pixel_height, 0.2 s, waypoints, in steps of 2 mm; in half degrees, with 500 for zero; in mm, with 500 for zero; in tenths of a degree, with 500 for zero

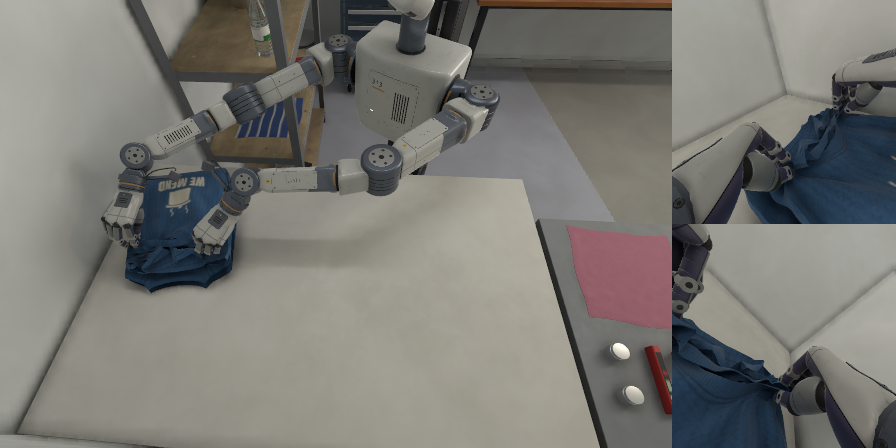R -550 755 433, -17 89 -42, -2 -43 -90, 0, tips 14 39 125, 21 52 126, 1 50 125, -12 47 122, -28 50 110. L -372 764 436, -46 89 -3, 41 24 88, 0, tips 15 -39 125, 22 -52 126, 4 -53 126, -13 -47 121, -27 -49 109. Base. Camera 1641, -2 84 54, 100 2 0

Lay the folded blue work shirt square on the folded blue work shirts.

R134242442500500500500t506543475i497474487m503489494r500500500l500501500 L202242438500500500500t506457475i496525488m501512493r500500500l499500500 B500500500
